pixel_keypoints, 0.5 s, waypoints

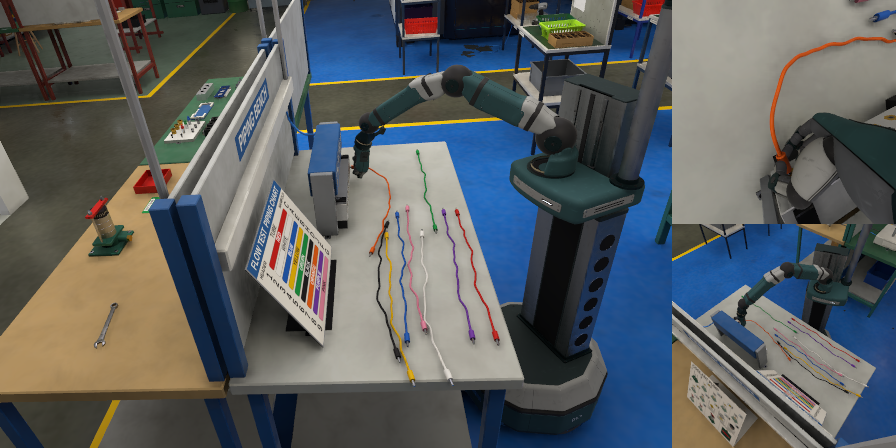R 71 -222 1956, -37 14 92, 13 99 -10, 2, tips 19 34 106, 19 58 108, 6 45 63. Base. Camera 964, -9 -83 -55

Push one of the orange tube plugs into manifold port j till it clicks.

R529403500516413500516417501t501519489i504481487m500500500 B500500500
